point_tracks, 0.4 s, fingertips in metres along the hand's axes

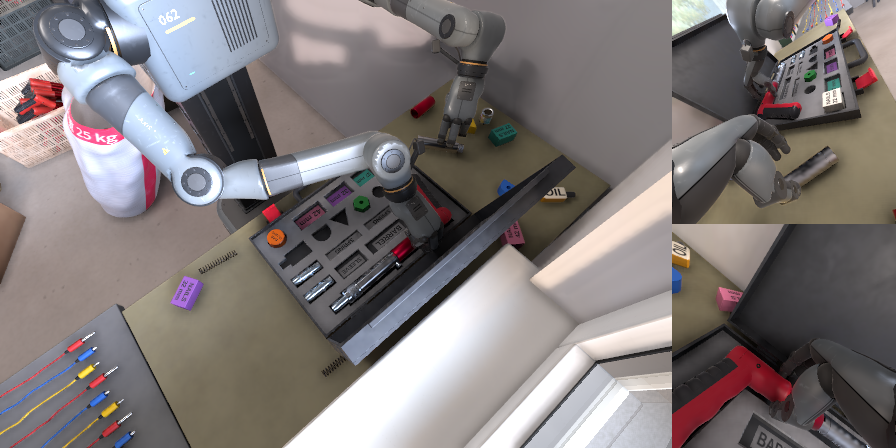R 184 25 786, 6 47 88, 63 67 -39, 28, tips 16 23 124, 26 69 125, 6 67 124, -14 43 56. L 274 -227 874, 7 45 89, 28 -87 42, 41, tips 16 -18 124, 26 -75 125, 6 -76 125, -13 -40 66. Base. Camera 758, -7 -45 -89
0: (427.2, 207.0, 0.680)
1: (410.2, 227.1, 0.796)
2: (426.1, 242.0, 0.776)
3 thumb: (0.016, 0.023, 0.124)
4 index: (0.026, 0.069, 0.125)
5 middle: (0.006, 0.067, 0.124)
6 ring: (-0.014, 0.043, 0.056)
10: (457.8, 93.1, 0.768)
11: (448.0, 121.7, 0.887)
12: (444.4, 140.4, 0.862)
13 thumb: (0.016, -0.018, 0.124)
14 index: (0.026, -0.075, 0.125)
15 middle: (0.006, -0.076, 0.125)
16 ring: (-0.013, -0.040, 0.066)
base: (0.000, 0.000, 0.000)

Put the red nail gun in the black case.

0: (427.6, 207.4, 0.680)
1: (412.5, 229.2, 0.793)
2: (423.7, 239.8, 0.780)
3 thumb: (0.017, 0.031, 0.122)
4 index: (0.026, 0.065, 0.124)
5 middle: (0.006, 0.064, 0.123)
6 ring: (-0.013, 0.043, 0.057)
10: (453.9, 96.9, 0.780)
11: (444.7, 124.7, 0.899)
12: (441.1, 143.1, 0.874)
16 ring: (-0.013, -0.041, 0.066)
